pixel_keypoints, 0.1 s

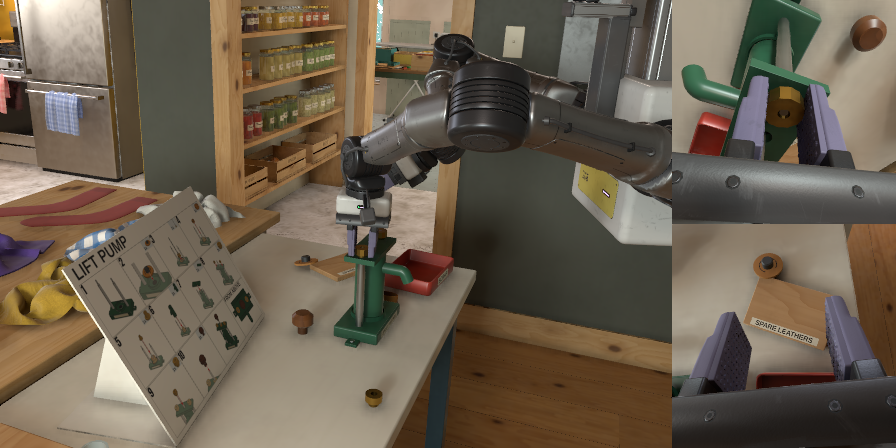R 106 -97 1488, -75 46 48, 37 -30 88, 57. L 49 43 1198, -3 94 33, -98 -8 15, 25. Base. Camera 617, 3 -94 -33

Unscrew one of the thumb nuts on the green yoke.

R587396500 L528440500520535494530532506 B500500500
